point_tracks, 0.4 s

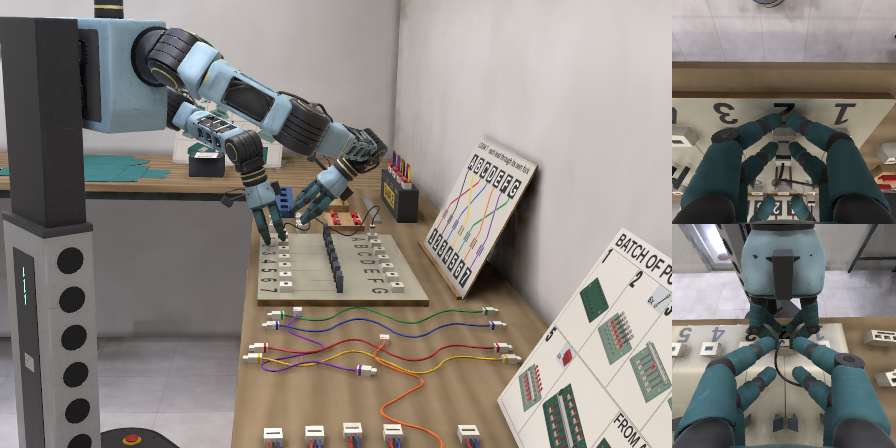R -84 -27 1843, -72 68 11, -8 -23 97, 17, tips 19 -17 131, 19 17 131, -19 17 131, -19 -16 131. L -145 28 1852, 30 92 25, -8 -24 97, 4, tips 18 10 131, 19 -10 131, -19 -13 132, -19 12 132. Base. Camera 509, 3 -97 -24
0: (336.3, 176.2, 1.830)
1: (299.5, 213.1, 1.825)
2: (299.0, 209.6, 1.861)
3: (0.019, -0.017, 0.131)
4: (0.019, 0.017, 0.131)
5: (-0.019, 0.017, 0.131)
6: (-0.019, -0.016, 0.131)
10: (257.0, 187.2, 1.822)
11: (273.3, 233.4, 1.864)
12: (273.4, 236.0, 1.841)
13: (0.018, 0.010, 0.131)
14: (0.019, -0.010, 0.131)
15: (-0.019, -0.013, 0.132)
16: (-0.019, 0.012, 0.132)
base: (0.000, 0.000, 0.000)

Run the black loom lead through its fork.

0: (332.3, 180.2, 1.829)
1: (295.6, 217.3, 1.823)
2: (295.1, 213.7, 1.860)
6: (-0.019, -0.017, 0.131)
10: (257.4, 188.5, 1.823)
11: (273.4, 234.8, 1.865)
12: (273.4, 237.3, 1.842)
15: (-0.019, 0.025, 0.107)
16: (-0.019, -0.025, 0.108)
